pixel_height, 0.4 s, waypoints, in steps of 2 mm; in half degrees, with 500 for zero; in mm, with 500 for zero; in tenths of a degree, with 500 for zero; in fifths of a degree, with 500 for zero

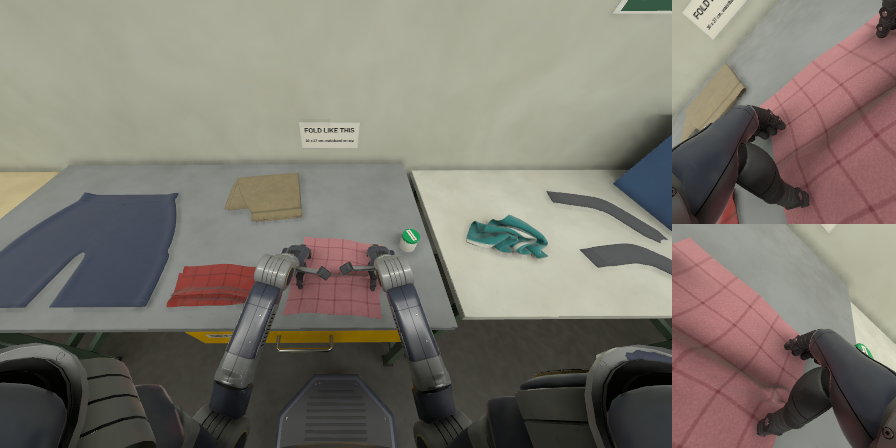R 113 639 347, 0 100 2, 4 -2 100, 96, tips 15 -10 123, 21 106 124, 4 106 125, -13 107 122, -28 102 104. L -102 638 347, 0 100 2, -12 2 -99, 89, tips 15 6 124, 22 -98 125, 4 -99 125, -12 -99 122, -28 -98 106. Base. Head 0 50. Camera 1492, 0 76 64, 100 0 0

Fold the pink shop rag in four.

R371270425501500500500t502502501i500500500m500499500r500500500l499503498 L303270425501500500485t501496501i500500500m501501500r500501500l500500500 B500500500
